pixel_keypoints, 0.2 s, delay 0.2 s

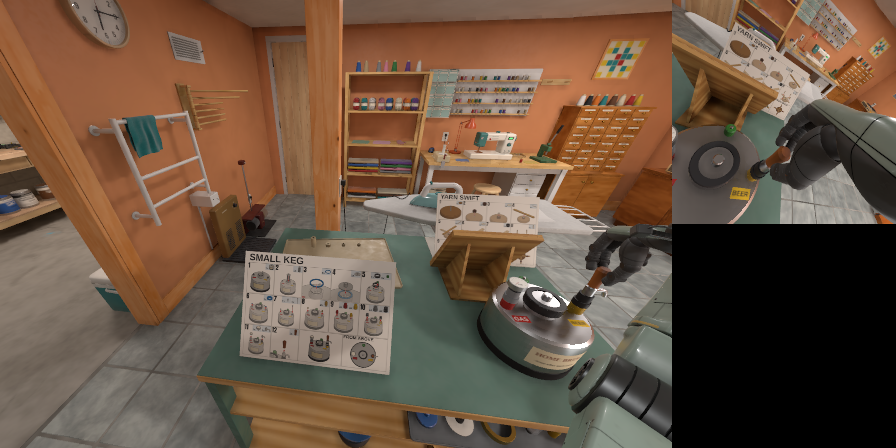R 648 116 557, 1 84 54, 38 -51 77, 30, tips 19 31 149, 31 80 150, 8 80 150, -13 50 71. Base. Head 78 30. Camera 660, 0 -87 -50

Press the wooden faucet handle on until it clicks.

R800508498771581493760558503t500500500i500501500m500502500r500498508 B500500500
